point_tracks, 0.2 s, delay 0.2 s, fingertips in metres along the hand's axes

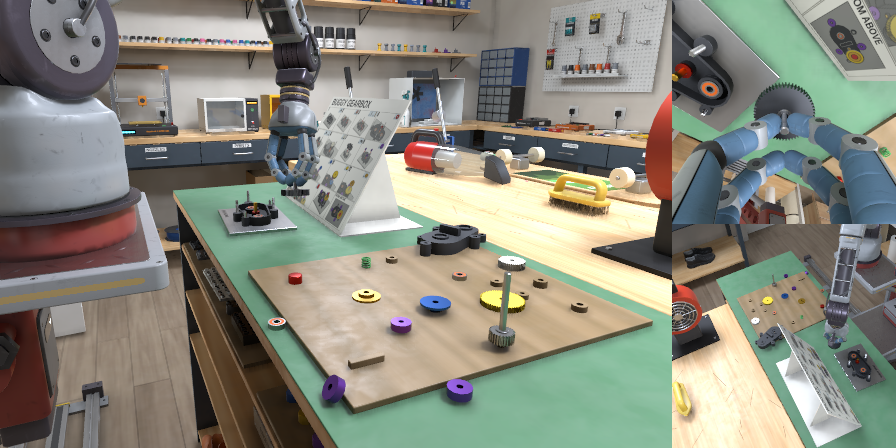R -90 -91 973, -5 100 -1, 92 4 -38, 2, tips 18 -8 146, 18 10 146, -18 5 146, -18 -6 146. Base. Camera 289, 0 -96 -27
0: (292.6, 117.8, 0.975)
1: (284.8, 177.6, 0.978)
2: (294.7, 177.6, 0.969)
3 thumb: (0.018, -0.008, 0.146)
4 index: (0.018, 0.010, 0.146)
5 middle: (-0.018, 0.005, 0.146)
6 ring: (-0.018, -0.006, 0.146)
base: (0.000, 0.000, 0.000)

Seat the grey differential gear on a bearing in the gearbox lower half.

0: (256.5, 118.3, 1.042)
1: (250.1, 174.2, 1.061)
2: (257.3, 174.9, 1.051)
3 thumb: (0.018, 0.001, 0.142)
4 index: (0.018, -0.004, 0.140)
5 middle: (-0.018, -0.008, 0.139)
6 ring: (-0.018, 0.007, 0.139)
